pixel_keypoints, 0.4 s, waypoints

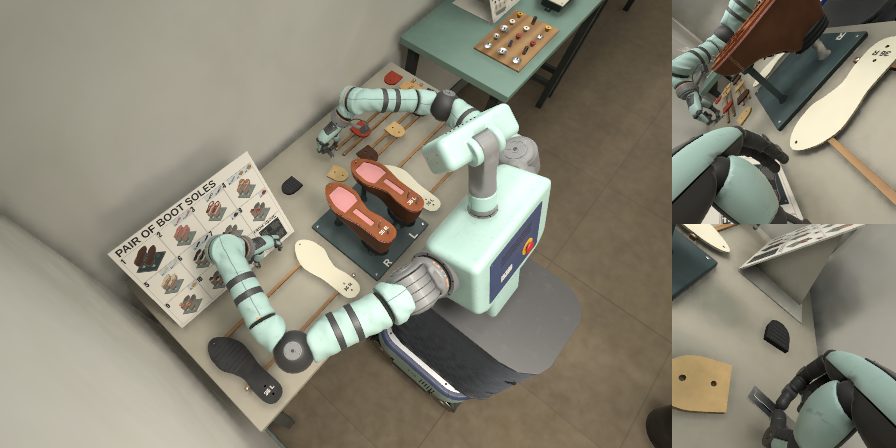R -27 -239 1387, 0 47 88, -90 39 -20, 0, tips 15 30 91, 16 44 92, 5 37 55. L -189 90 1181, 0 48 88, -68 65 -35, 63, tips 13 -1 105, 18 -77 105, 3 -77 105. Base. Camera 1158, -1 -47 -88

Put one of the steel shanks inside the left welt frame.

R520341390522380400516385398t501504498i501497498m500500500 L425518500420564499444531501t500501500i500500500m500500500 B500500500
